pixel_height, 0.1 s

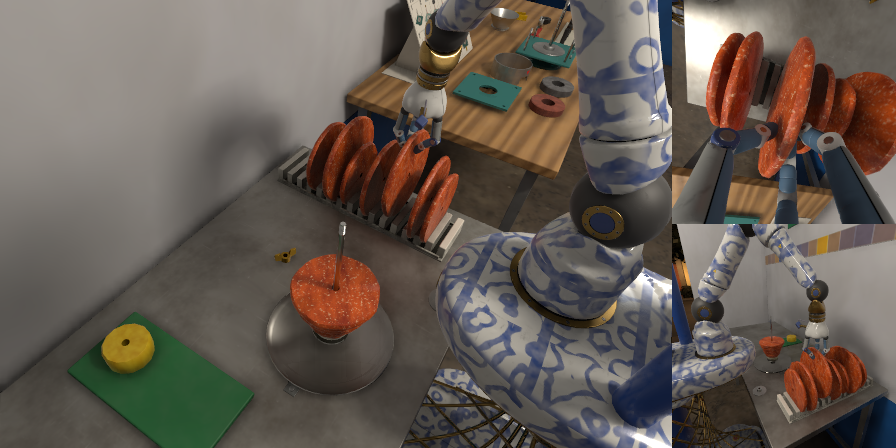R 203 539 789, -5 100 4, -72 -6 69, 5, tips 0 -15 145, 7 6 147, -2 8 142. Base. Camera 767, 5 71 70, 100 -7 0

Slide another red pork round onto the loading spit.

R412135248501500500512t500521488i472483475m518483483
